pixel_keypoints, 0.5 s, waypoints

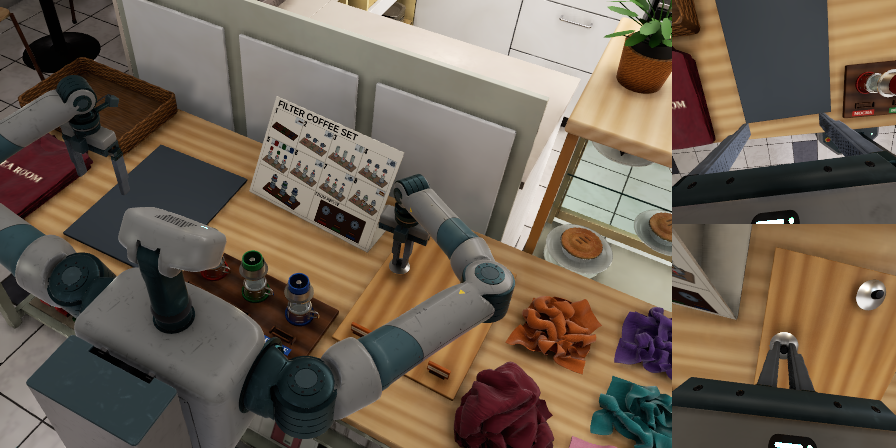R 170 98 1716, -3 67 74, 89 36 -29, 15. L -590 -113 1641, -3 68 73, 89 36 -29, 128. Base. Camera 1381, 3 -68 -73

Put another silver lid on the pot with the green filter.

R498485441492532444501537445 L257378500 B500500500
